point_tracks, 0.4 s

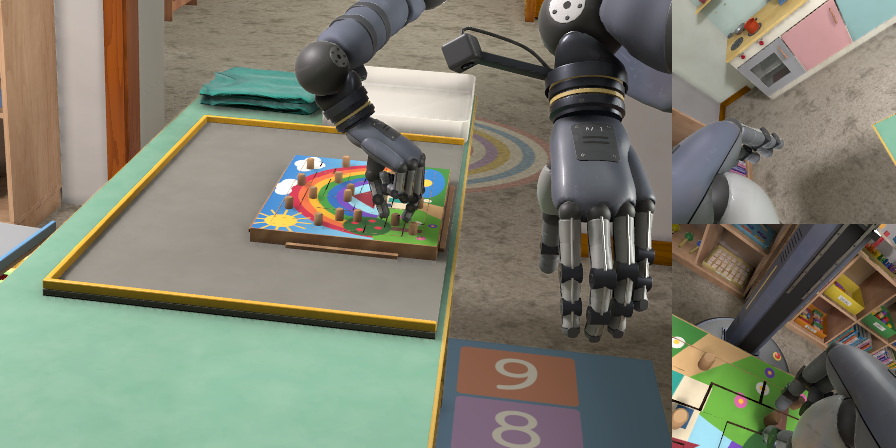R 83 -19 1545, -1 93 36, 95 13 -29, 7, tips 15 31 125, 15 63 126, 7 44 71, -10 40 63, -21 40 57. L 182 52 888, -5 93 37, -2 -37 93, 96, tips 15 12 123, 21 -106 124, 4 -106 125, -13 -107 122, -28 -104 102. Base. Camera 595, 5 -93 -37
0: (397.4, 126.0, 1.501)
1: (385.0, 208.0, 1.549)
2: (403.9, 210.4, 1.541)
3: (0.015, 0.031, 0.125)
4: (0.015, 0.063, 0.126)
5: (0.007, 0.044, 0.071)
6: (-0.010, 0.040, 0.063)
7: (-0.021, 0.040, 0.057)
10: (581.8, 144.9, 0.844)
11: (548.1, 259.5, 0.942)
12: (578.9, 321.2, 0.834)
13: (0.015, 0.012, 0.123)
14: (0.021, -0.106, 0.124)
15: (0.004, -0.106, 0.125)
16: (-0.013, -0.107, 0.122)
17: (-0.028, -0.104, 0.102)
base: (0.000, 0.000, 0.000)

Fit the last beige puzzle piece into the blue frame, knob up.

0: (394.4, 102.5, 1.471)
1: (378.2, 186.0, 1.521)
2: (403.2, 190.1, 1.508)
3: (0.015, 0.025, 0.125)
4: (0.015, 0.069, 0.126)
5: (0.007, 0.044, 0.074)
6: (-0.010, 0.040, 0.066)
7: (-0.021, 0.039, 0.059)
10: (582.1, 144.8, 0.844)
11: (548.4, 259.4, 0.942)
12: (579.2, 321.1, 0.834)
